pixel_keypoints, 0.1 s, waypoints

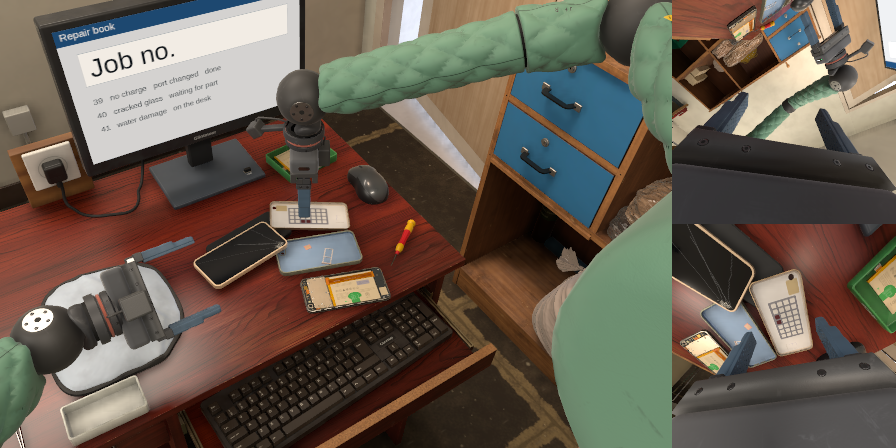R -59 -57 1112, -3 70 71, -4 -71 70, 84. L -198 76 862, 85 -35 40, -35 -93 -9, 94. Base. Camera 824, 4 -70 -71

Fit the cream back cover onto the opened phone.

R467379506469485506465429505 L279626499347520498376630499 B500500500
